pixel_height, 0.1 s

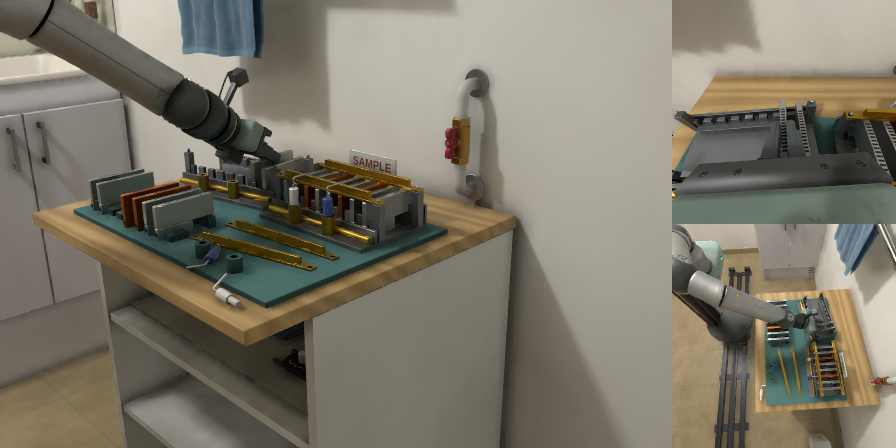R -126 320 1262, 51 56 65, 79 -1 -62, 9. Base. Camera 400, -1 34 94, 100 2 0

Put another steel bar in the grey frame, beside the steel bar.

R269160072500500500491 B500500500
